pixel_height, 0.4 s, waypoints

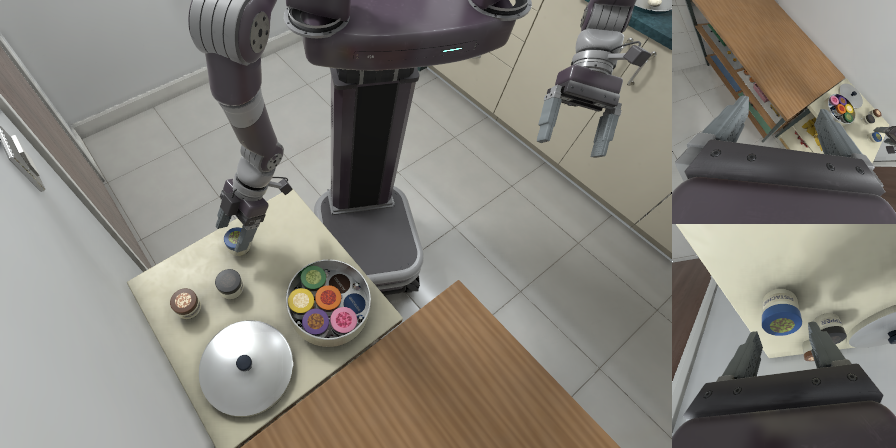R -218 826 472, -38 87 -32, 64 0 -76, 66. L 424 572 517, -24 53 -81, -97 -18 16, 94. Base. Camera 889, 1 86 52, 100 -1 0

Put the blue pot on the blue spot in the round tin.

R232235054 L571142317500500500500 B500500500
